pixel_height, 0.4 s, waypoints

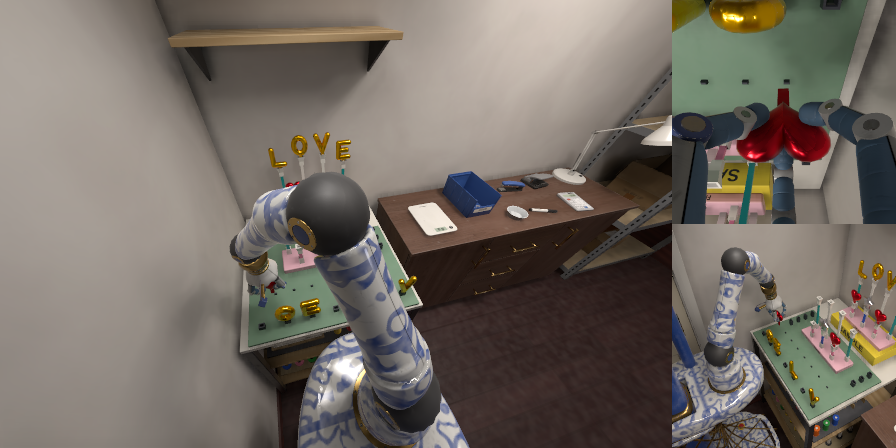R -215 649 372, -5 98 19, -96 -10 27, 31, tips 0 -22 145, 20 11 145, -22 12 146. Base. Head -14 45. Camera 814, 0 71 71, 100 0 0

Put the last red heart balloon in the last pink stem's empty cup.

R290242216503500500485t500506498i491497497m513493495 B500500500
